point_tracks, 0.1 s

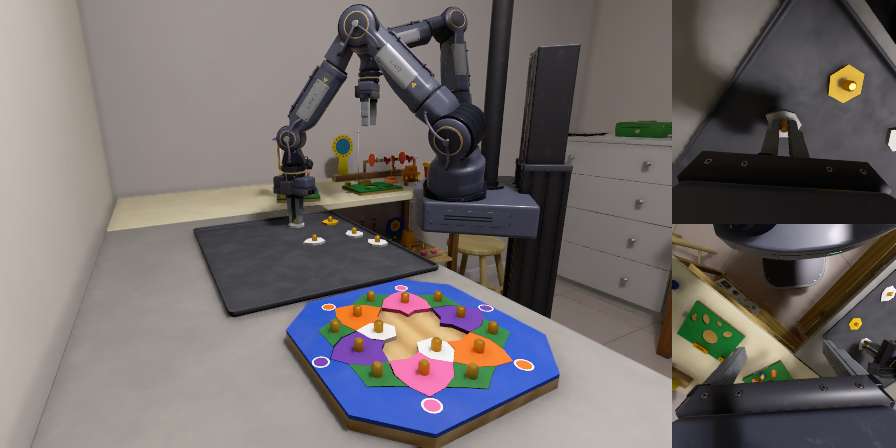R 109 -334 1259, 2 96 27, -30 27 -92, 110. L -113 -14 1086, 2 96 27, 88 11 -47, 11. Base. Camera 304, -2 -96 -27
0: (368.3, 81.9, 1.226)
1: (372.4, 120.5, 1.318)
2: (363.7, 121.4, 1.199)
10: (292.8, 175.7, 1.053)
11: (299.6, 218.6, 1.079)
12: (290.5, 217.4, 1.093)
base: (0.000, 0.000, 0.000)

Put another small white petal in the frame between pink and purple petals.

0: (368.3, 82.0, 1.226)
1: (372.4, 120.5, 1.318)
2: (363.6, 121.4, 1.199)
10: (292.8, 174.0, 1.052)
11: (297.9, 216.8, 1.080)
12: (292.0, 216.0, 1.089)
